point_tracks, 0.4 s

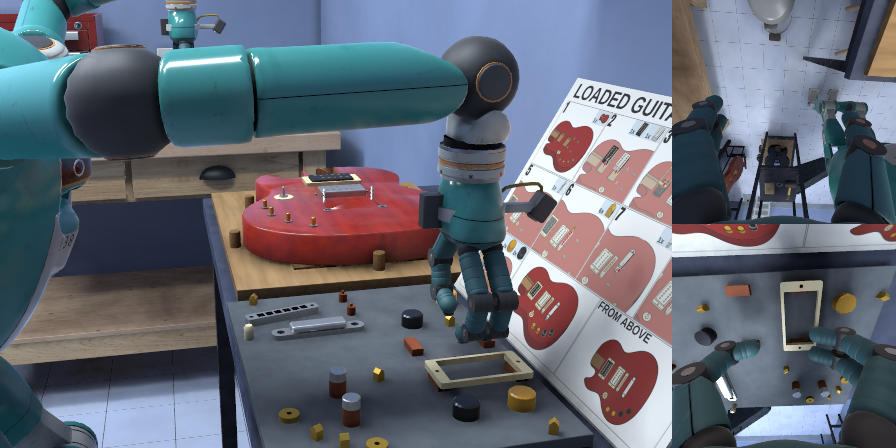R 120 98 742, -1 96 28, 24 27 -93, 49, tips 0 -34 131, 12 33 132, -12 33 132. L -296 -271 1535, 1 96 29, 22 28 -93, 126, tips 0 75 145, 12 -74 147, -12 -74 147. Base. Camera 1209, 0 -96 -29
0: (467.7, 203.8, 0.708)
1: (446.6, 311.2, 0.774)
2: (474.7, 340.1, 0.709)
3: (0.000, -0.034, 0.131)
4: (0.012, 0.033, 0.132)
5: (-0.012, 0.033, 0.132)
10: (181.7, 23.9, 1.500)
11: (187.3, 90.9, 1.467)
12: (184.3, 82.2, 1.603)
13: (0.000, 0.075, 0.145)
14: (0.012, -0.074, 0.147)
15: (-0.012, -0.074, 0.147)
base: (0.000, 0.000, 0.000)

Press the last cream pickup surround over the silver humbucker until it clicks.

0: (475.1, 231.7, 0.694)
1: (453.3, 339.1, 0.759)
2: (482.8, 370.9, 0.694)
10: (182.0, 24.0, 1.501)
11: (187.5, 91.0, 1.467)
12: (184.5, 82.3, 1.604)
